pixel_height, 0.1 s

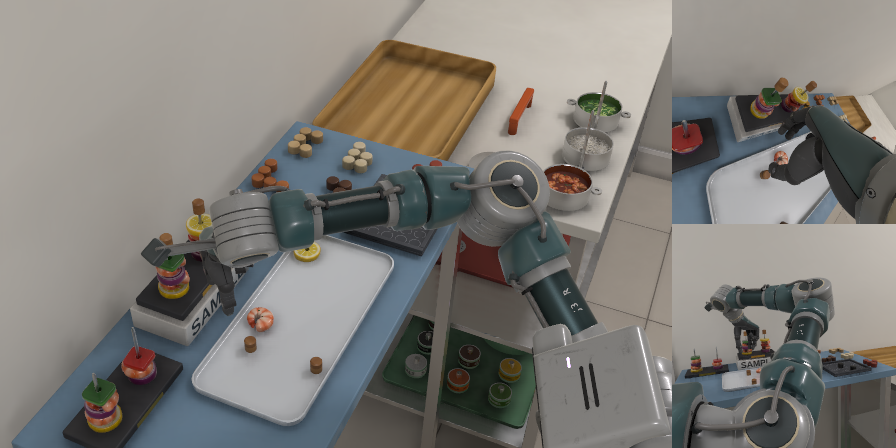R -151 855 860, -1 100 1, -31 -1 95, 47, tips 15 16 124, 24 78 126, 7 78 126, -10 40 66, -21 39 60. Base. Camera 957, 0 65 76, 100 0 0

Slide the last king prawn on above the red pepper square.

R240290086500519500501t500500500i500500500m500500500r500500500l500500500 B500500500
